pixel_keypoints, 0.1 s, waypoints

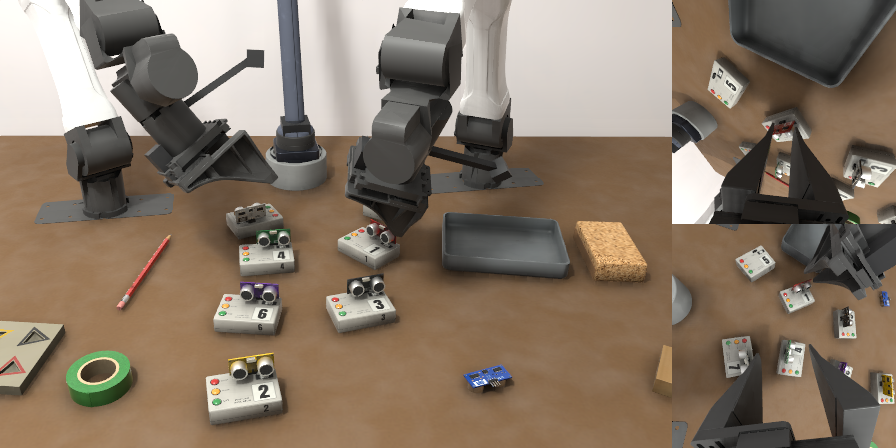R -98 -66 855, 59 71 39, 44 12 -89, 62. L 84 -2 866, -30 62 72, -5 75 -66, 25. Camera 480, 0 -87 -49

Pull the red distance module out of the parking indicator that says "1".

R377306497422427486453412491 L607396502575511505563470499
